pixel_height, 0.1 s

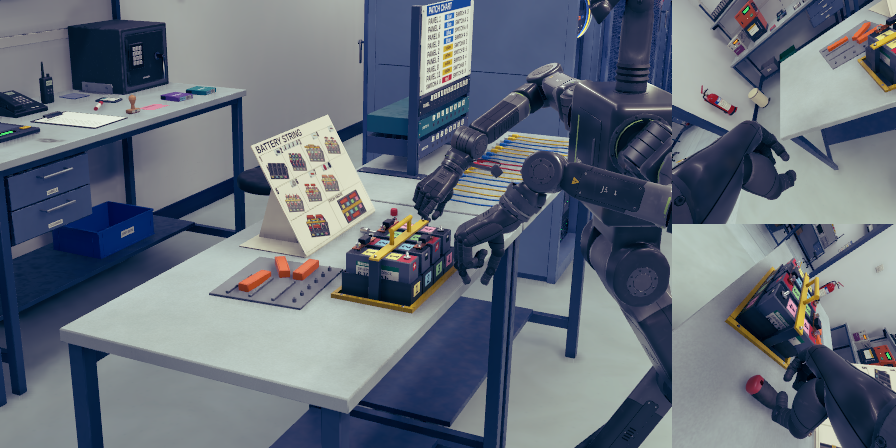R 235 723 2212, -25 95 18, -59 -1 -81, 7, tips 17 31 107, 18 63 108, 7 44 74, -10 40 66, -21 39 59. L 244 591 1500, 0 100 0, 99 0 -12, 6, tips 16 -32 124, 16 -62 126, 6 -43 74, -10 -40 66, -22 -39 59. Base. Camera 792, 0 31 95, 100 0 0

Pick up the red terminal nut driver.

R428221069500500500499t500500500i500499500m500500500r500500500l500500500 L475276202500500500501t500500500i500500500m500500500l500500499 B500500500
